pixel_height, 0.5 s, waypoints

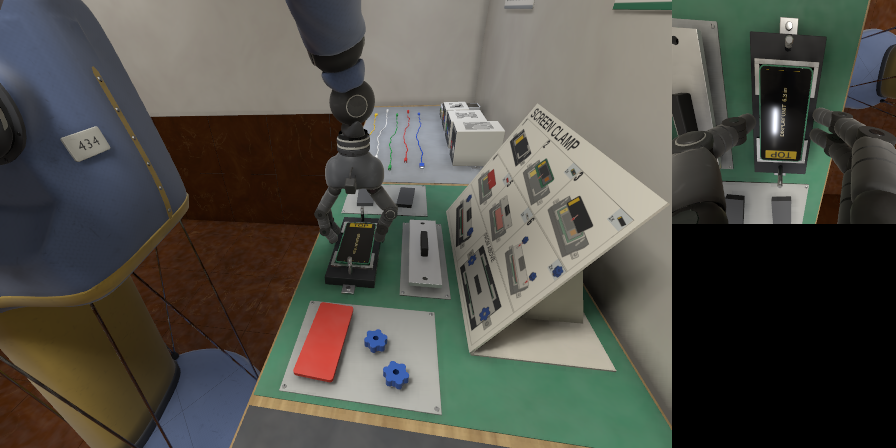R 18 392 591, -1 100 -1, -98 0 19, 74, tips 0 -49 176, 15 48 178, -15 48 178. Camera 445, -3 53 85, 100 6 0

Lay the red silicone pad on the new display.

R345237098500503500501t500500500i500500500m500500500
